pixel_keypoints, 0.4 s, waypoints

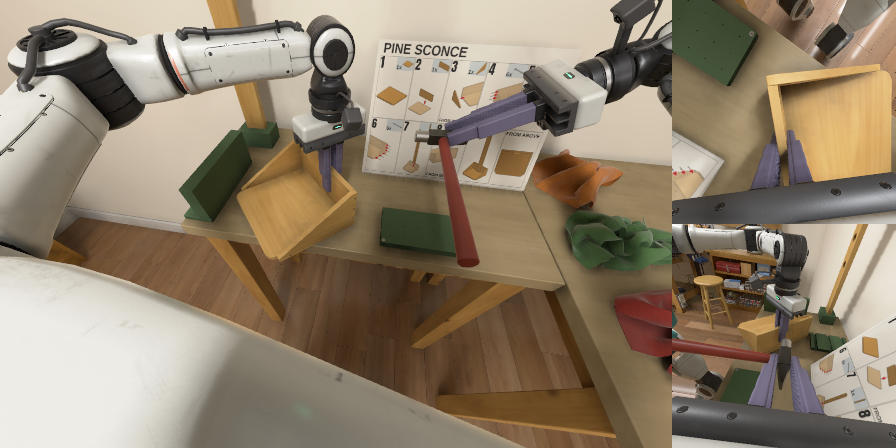R 212 -163 406, -86 21 47, 14 -78 61, 21. L -12 -93 526, -1 61 79, -85 42 -33, 10. Base. Head 20 52. Camera 413, 0 -62 -79

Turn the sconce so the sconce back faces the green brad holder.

R701317501617367518615359487 L480382457479452473488452455 B500500500 E499500
